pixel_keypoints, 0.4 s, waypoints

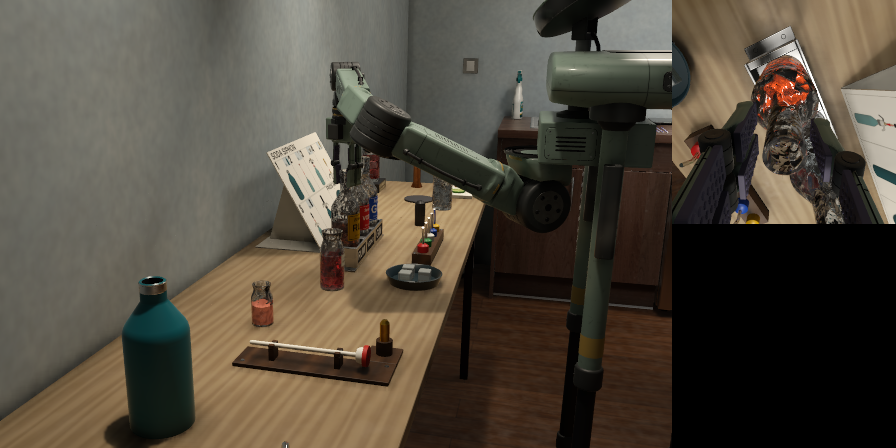R 23 -115 1722, 1 97 26, -76 -17 63, 40. Base. Camera 558, 0 -97 -26

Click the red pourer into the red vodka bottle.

R516319491521396484511390498 B500500500
